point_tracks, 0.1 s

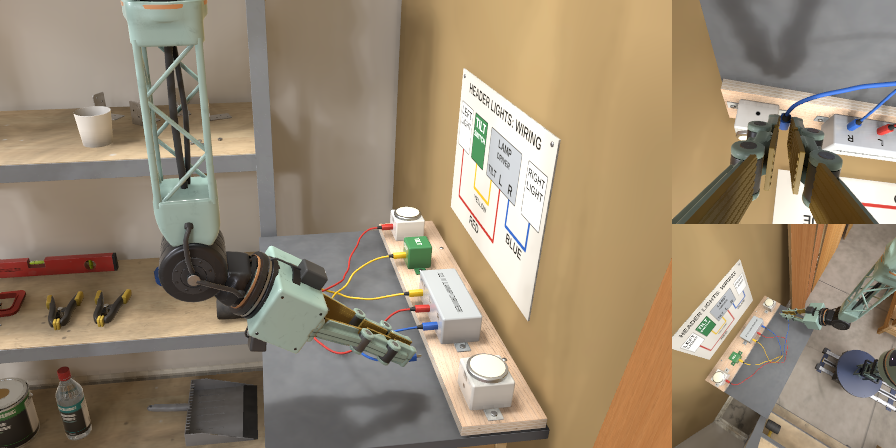R 91 187 929, 81 42 41, -20 -46 87, 10. Camera 689, 0 -89 -46
0: (330.6, 318.3, 0.880)
1: (398.2, 353.2, 0.916)
2: (392.4, 340.4, 0.942)

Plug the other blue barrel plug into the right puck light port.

0: (349.5, 342.4, 0.874)
1: (416.6, 377.2, 0.908)
2: (413.2, 368.2, 0.926)
